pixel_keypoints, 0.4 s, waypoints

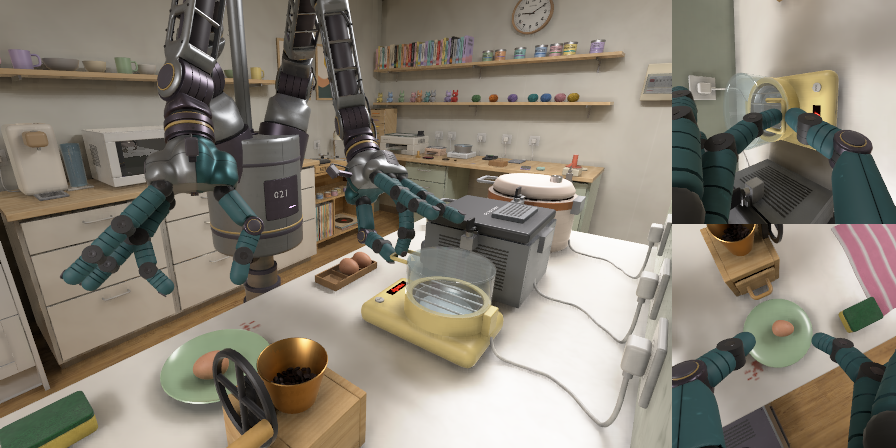R -219 82 583, 16 96 -21, -93 8 -37, 84, tips 0 -58 232, 37 164 207, 0 55 234, -37 162 209. L 122 48 745, 23 87 -45, -54 49 68, 3, tips 0 16 232, 37 -139 226, 0 -15 234, -37 -139 226. Camera 436, -1 -95 -33

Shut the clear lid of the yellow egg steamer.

R360469500400567502329579498t500500500i500500500m500500500r500504496 L541463505552539506561530500t500501500i500499500m500499500r500499500
